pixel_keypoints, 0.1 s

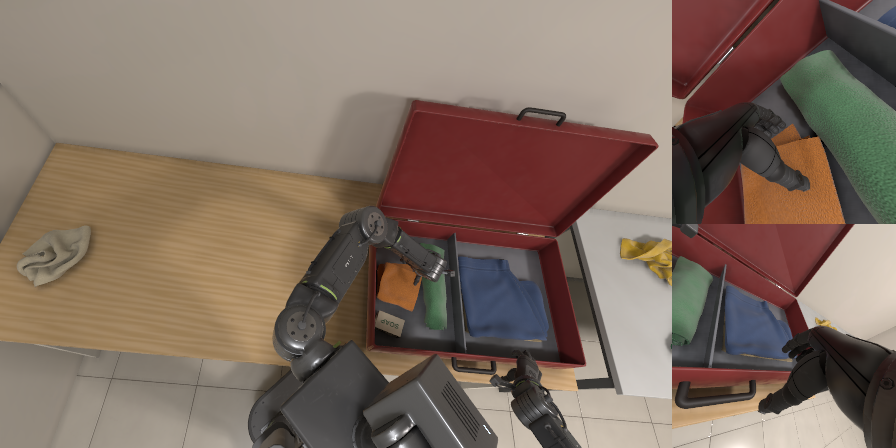R 476 394 967, -5 37 93, 63 -70 32, 71, tips 13 -2 105, 18 81 105, 3 81 105, -11 81 102, -23 82 89. L 269 168 1229, -10 65 75, 8 76 -65, 73, tips 12 3 105, 18 -82 105, 3 -82 105, -10 -82 102, -23 -82 89. Base. Camera 1965, 12 -44 -89

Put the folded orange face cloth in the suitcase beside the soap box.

R695712500664730501677693499t500500500i500500499m500501500r500499500l500500500 L584542510577587512571558506t500500500i500501500m500500500r500500500l500499500 B500500500
